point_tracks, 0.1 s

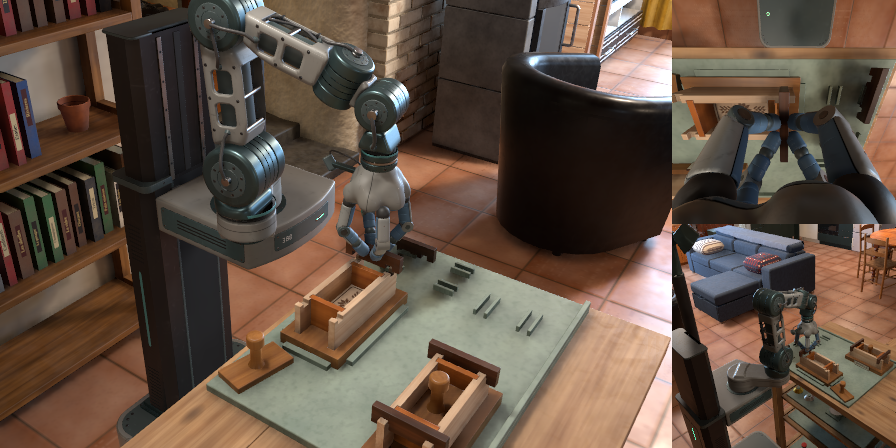R 65 40 1251, -2 85 52, 98 -7 17, 15, tips 0 -17 155, 17 0 156, 0 17 156, -17 0 155. Base. Camera 803, 2 -86 -51
0: (376.4, 184.8, 1.189)
1: (362.7, 246.8, 1.248)
2: (382.6, 245.2, 1.254)
3: (0.000, -0.017, 0.155)
4: (0.017, 0.000, 0.156)
5: (0.000, 0.017, 0.156)
6: (-0.017, 0.000, 0.155)
base: (0.000, 0.000, 0.000)

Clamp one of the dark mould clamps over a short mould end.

0: (375.7, 184.8, 1.190)
1: (366.8, 246.6, 1.250)
2: (378.4, 245.7, 1.254)
3: (0.000, 0.004, 0.143)
4: (-0.015, 0.000, 0.133)
5: (0.000, -0.015, 0.133)
6: (0.014, 0.000, 0.134)
